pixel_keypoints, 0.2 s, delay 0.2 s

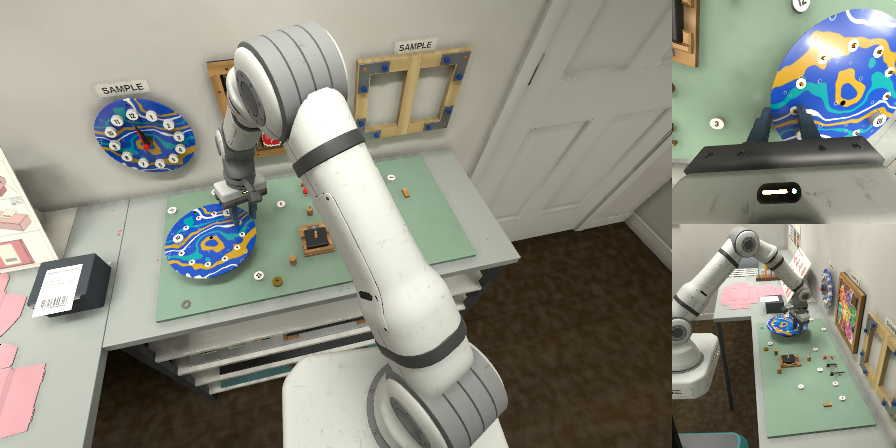R -235 -17 844, -13 67 73, -79 38 -49, 36. Base. Head -7 53. Camera 747, 0 -60 -80

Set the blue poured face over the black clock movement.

R446426472449479466441483488 E500500
